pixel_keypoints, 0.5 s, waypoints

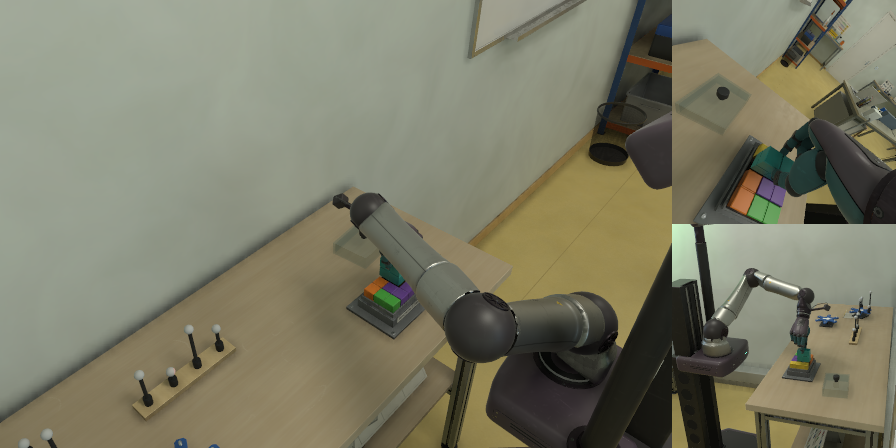R 130 79 1313, 0 78 63, 67 -47 57, 11, tips 15 28 124, 15 65 125, 7 45 63, -10 42 56, -22 42 51. Base. Camera 1008, -1 -78 -63

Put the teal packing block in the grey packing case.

R559508518553571520559564515t501518495i503483495m500500501r500500500l501500500
